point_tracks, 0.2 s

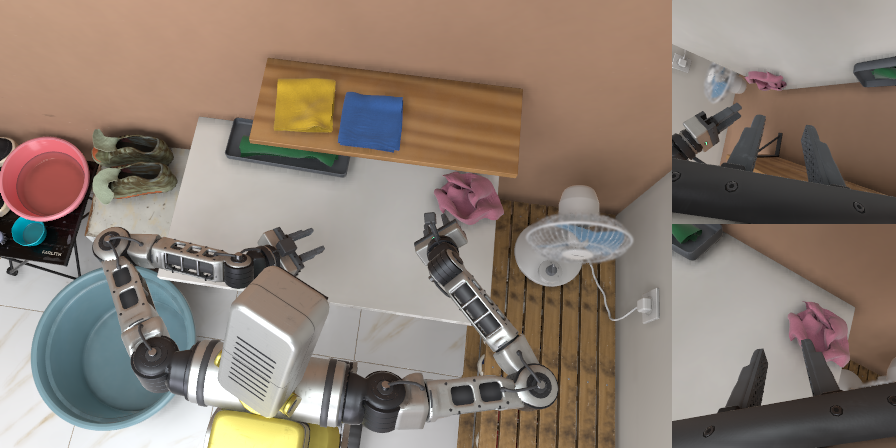R 243 0 1444, 5 -44 90, 81 -50 -29, 37. L -53 41 1401, 74 -28 61, -53 -81 26, 40. Base. Camera 2320, -2 -33 -94
0: (440.6, 246.6, 1.337)
1: (425.2, 229.0, 1.453)
2: (445.7, 217.1, 1.436)
10: (271.1, 256.8, 1.327)
11: (305.6, 230.1, 1.409)
12: (318.9, 251.0, 1.393)
base: (0.000, 0.000, 0.000)

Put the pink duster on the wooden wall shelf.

0: (442.0, 243.8, 1.359)
1: (426.4, 226.0, 1.475)
2: (448.2, 217.0, 1.460)
10: (271.2, 256.9, 1.327)
11: (305.7, 230.1, 1.409)
12: (318.9, 251.1, 1.393)
